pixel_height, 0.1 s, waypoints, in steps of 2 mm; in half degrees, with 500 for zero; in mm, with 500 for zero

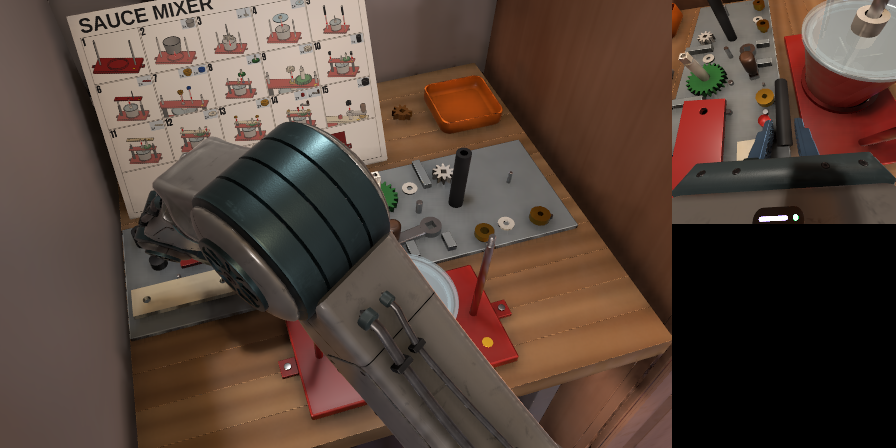R -48 684 472, 69 71 14, 20 0 -98, 28. Camera 1599, -3 77 64, 100 4 0

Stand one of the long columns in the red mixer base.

R318278455501500501500
